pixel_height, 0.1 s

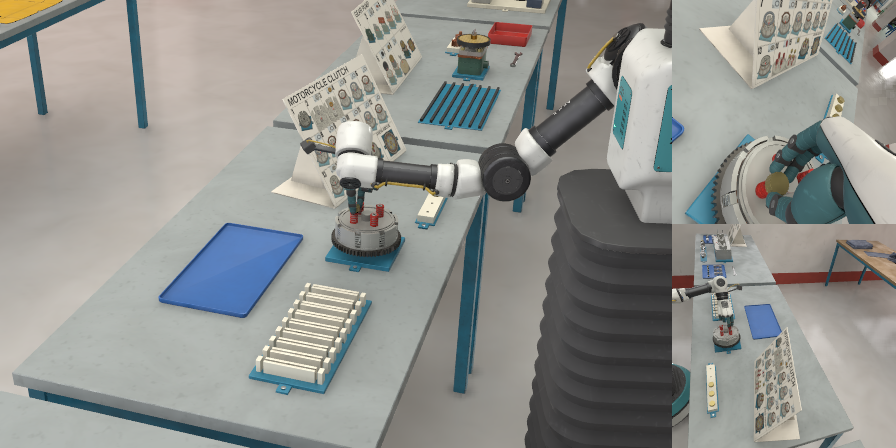R 49 926 1847, -1 100 0, 20 0 98, 16, tips 14 29 124, 24 60 126, 5 60 125, -10 42 56, -22 42 51. Base. Camera 1054, 0 47 88, 100 -1 0

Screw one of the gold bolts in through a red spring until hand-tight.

R353204128500546499485t505521493i497486495m501490495r500500500l500500500
